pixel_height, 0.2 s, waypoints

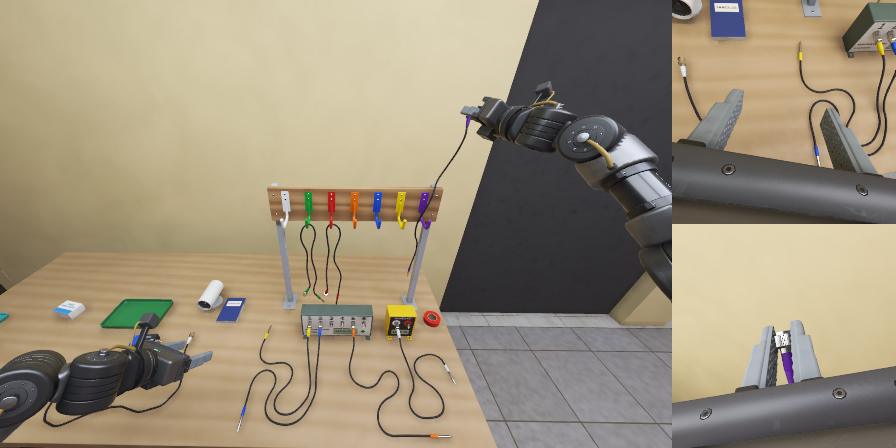R 350 90 705, -27 -3 96, 84 49 24, 14. L -348 578 351, 23 71 67, 95 0 -33, 75. Base. Head 0 31. Camera 786, 0 52 85, 100 0 0

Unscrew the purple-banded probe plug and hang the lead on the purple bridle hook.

R472125664496502504486 L192350209 E499501
